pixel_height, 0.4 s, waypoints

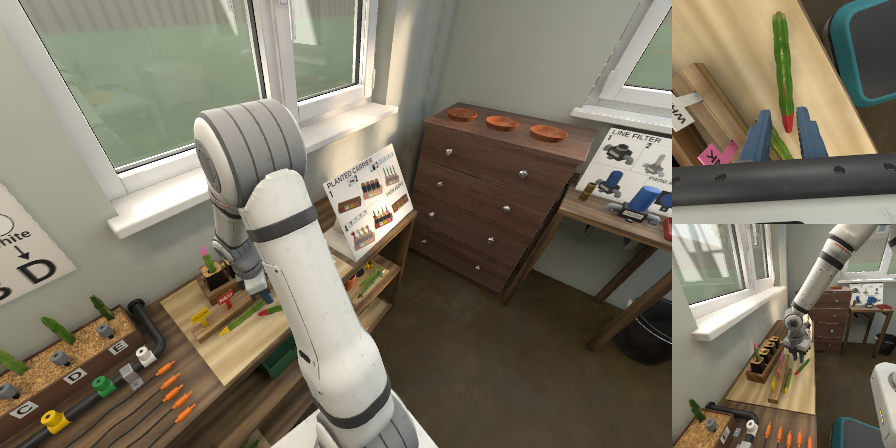R -191 645 470, 18 98 7, 38 0 -93, 24. Camera 730, 0 64 77, 100 0 0

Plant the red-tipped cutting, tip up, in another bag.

R268296079501500498500
